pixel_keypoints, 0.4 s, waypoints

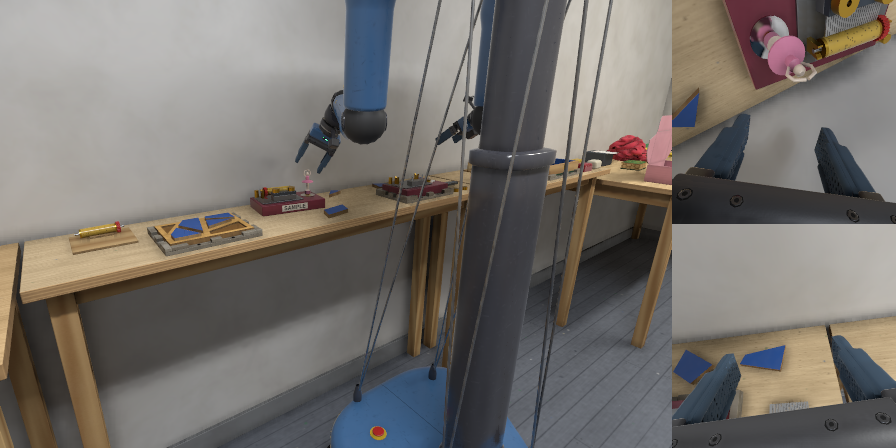R 422 -319 1479, -52 35 78, 77 -19 60, 94. L -86 -194 1255, -50 71 50, -87 -40 -29, 68. Base. Camera 325, 0 -95 -31

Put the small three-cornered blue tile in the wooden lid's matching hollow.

R635347500 L507371533477400542493427501 B500500500
